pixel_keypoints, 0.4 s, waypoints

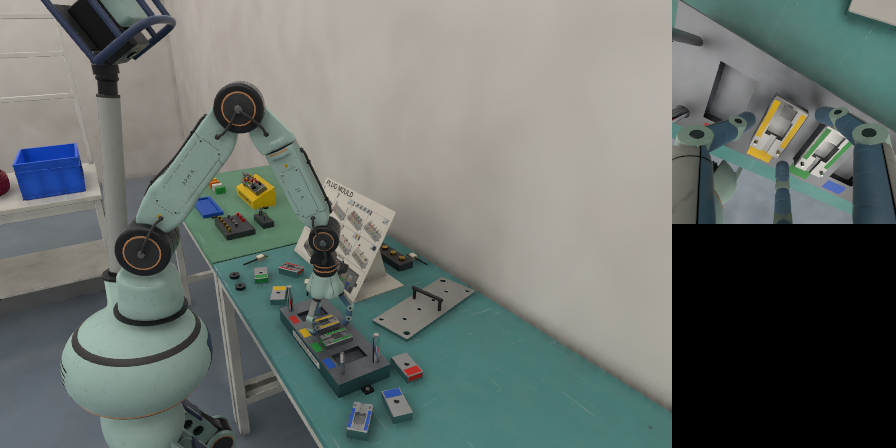R -28 253 1195, 0 91 43, 47 38 -80, 79, tips 0 -45 147, 44 22 148, -43 22 147. Base. Camera 765, -2 -92 -39

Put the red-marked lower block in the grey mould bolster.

R484546508474594502494617514t500497500i497502499m502501499 B501501500
